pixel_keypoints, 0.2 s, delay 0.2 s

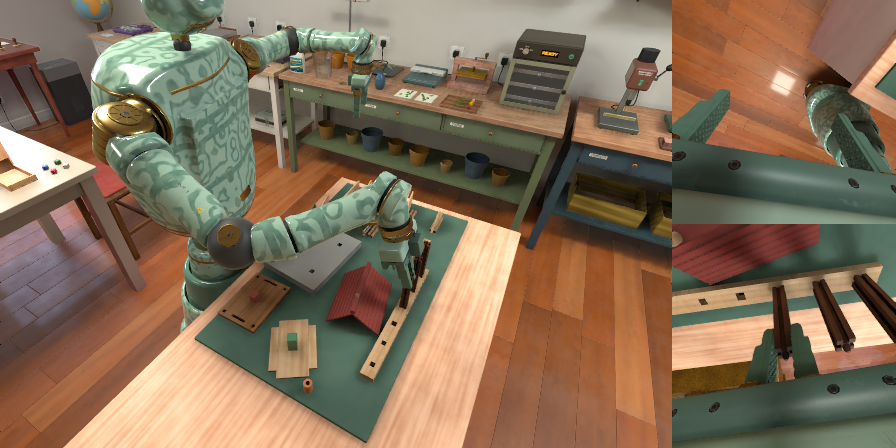R 155 117 790, 28 81 51, 40 -58 71, 16. L 87 -415 1305, 0 77 64, -26 62 -74, 110. Base. Camera 710, 1 -77 -64

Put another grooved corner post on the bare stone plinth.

R561498477570572486573562472 L525273500 B500500500
